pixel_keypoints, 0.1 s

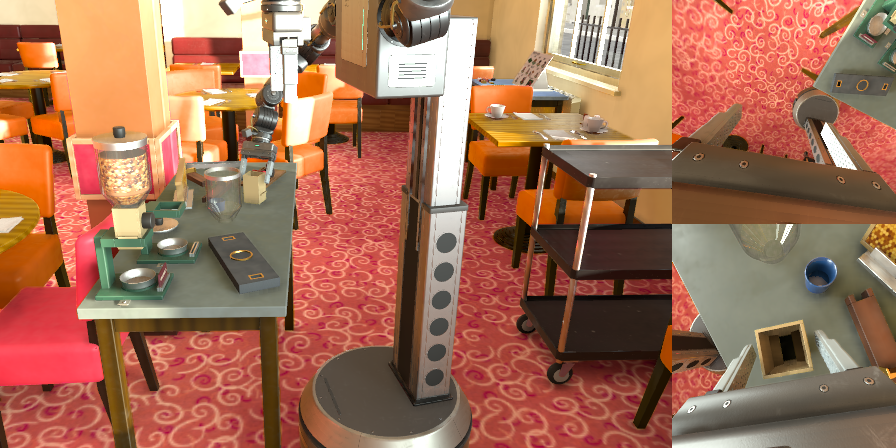R -274 -153 1950, -16 98 -12, -95 -12 27, 82. L -88 -225 965, -1 93 37, -27 -36 89, 110. Base. Camera 668, 1 -93 -37

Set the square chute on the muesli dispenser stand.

R424379500427432503409429497 L445183500 B500500500
